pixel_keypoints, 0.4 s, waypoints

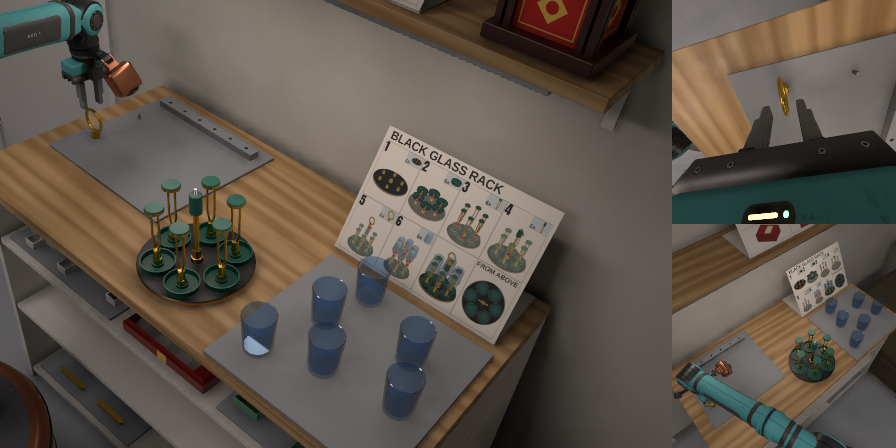R -614 -309 1775, -11 77 63, 64 -43 64, 34. Base. Camera 1064, 11 -77 -63

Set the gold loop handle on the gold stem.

R253270513 B500500500
